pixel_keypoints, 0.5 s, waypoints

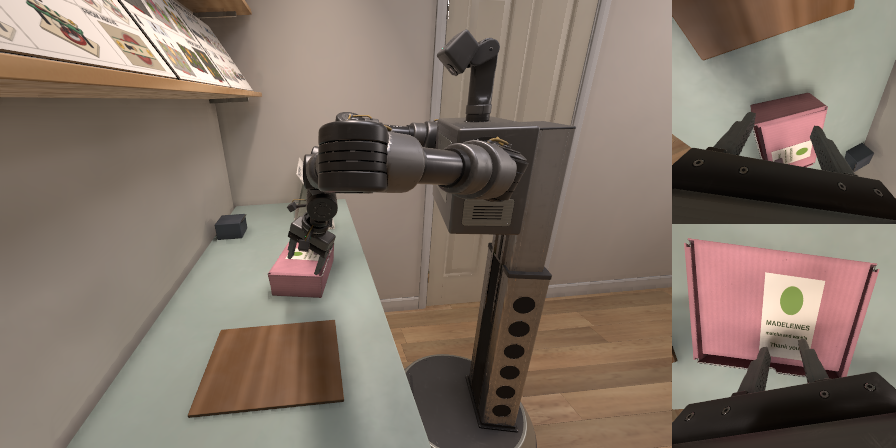R -67 78 1028, -9 93 35, -21 -36 91, 40. L -86 104 854, -26 76 60, -86 -47 22, 77. Base. Camera 552, -5 -93 -37

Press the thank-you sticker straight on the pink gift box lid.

R485447526485506514483492540 L477506500 B500500500
